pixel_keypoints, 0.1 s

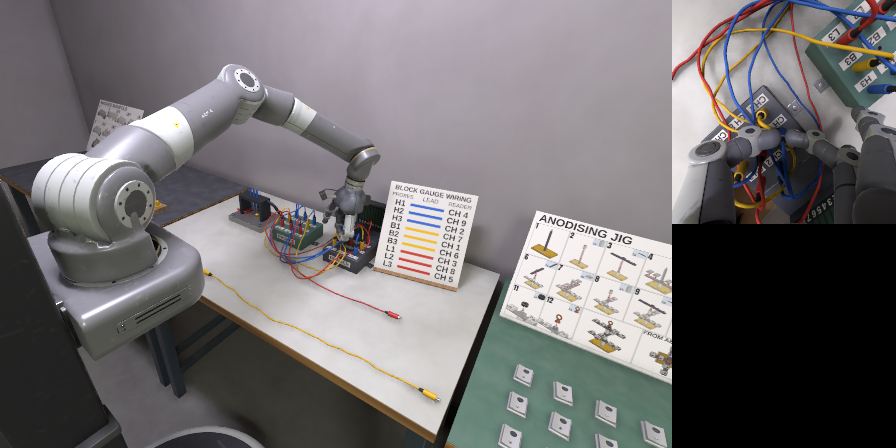R 13 35 1153, -23 85 47, -22 -52 83, 4, tips 0 -16 159, 30 96 176, 0 12 162, -30 96 176. Camera 667, 4 -87 -49

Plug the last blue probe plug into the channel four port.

R512467500504518496501510503t500493500i500522486m500508498r500527482
